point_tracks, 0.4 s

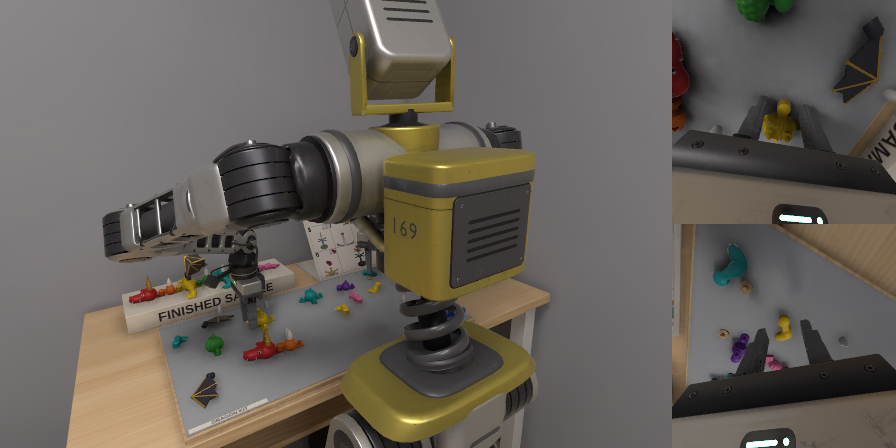R 125 137 1132, 4 96 28, 93 6 -37, 43. L -217 241 958, 4 96 27, -50 -21 84, 42. Base. Camera 516, -4 -96 -27
0: (376.6, 230.5, 1.099)
1: (367.0, 268.0, 1.143)
2: (387.4, 270.2, 1.120)
10: (243.6, 274.5, 0.926)
11: (244.8, 313.6, 0.984)
12: (252.6, 324.1, 0.932)
base: (0.000, 0.000, 0.000)

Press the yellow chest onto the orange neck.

0: (376.7, 230.5, 1.099)
1: (367.0, 268.0, 1.144)
2: (387.4, 270.3, 1.121)
10: (243.7, 275.5, 0.926)
11: (247.5, 317.9, 0.967)
12: (249.9, 321.3, 0.950)
